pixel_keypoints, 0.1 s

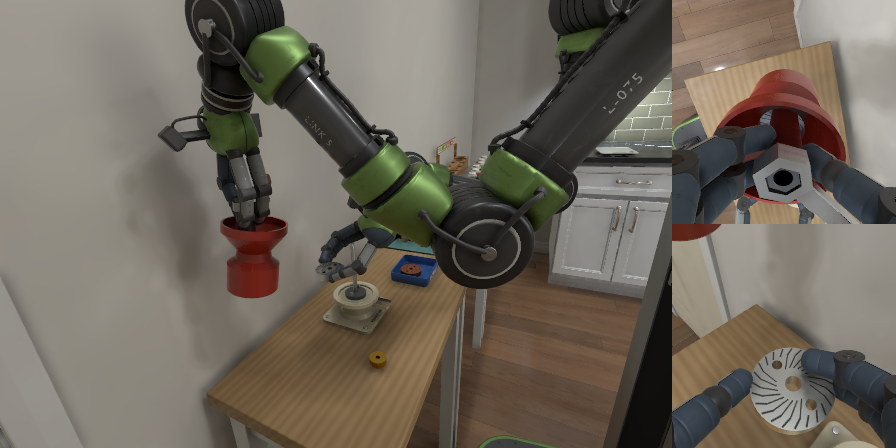R -8 80 620, -75 65 8, -29 -43 85, 40, tips 0 -28 145, 12 19 144, -12 38 147. L -127 -13 464, 8 94 34, -64 -21 74, 14, tips 0 18 144, 12 -14 146, -12 -13 146. Camera 462, -8 -94 -34

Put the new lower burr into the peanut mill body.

R557455526515525527506509504t500511498i500500500m500478496 L393349498406479488412484510t500479490i500522489m500516493
